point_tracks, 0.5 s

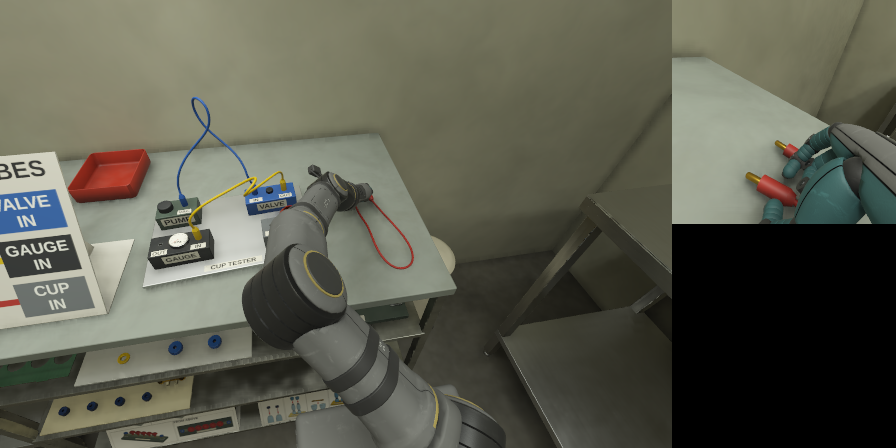R 44 -59 826, -16 26 95, 91 -34 25, 13, tips 14 21 90, 15 57 92, 6 37 59. Base. Head -10 46. Camera 558, 0 -69 -72
0: (363.6, 182.4, 0.712)
1: (346.2, 202.2, 0.822)
2: (357.7, 198.1, 0.830)
3: (0.014, 0.021, 0.090)
4: (0.015, 0.057, 0.092)
5: (0.006, 0.037, 0.059)
base: (0.000, 0.000, 0.000)
head: (-0.176, 0.803)

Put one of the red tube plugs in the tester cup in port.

0: (362.2, 183.8, 0.716)
1: (345.0, 203.3, 0.826)
2: (356.7, 199.2, 0.835)
4: (0.014, 0.057, 0.092)
5: (0.005, 0.037, 0.062)
head: (-0.174, 0.802)
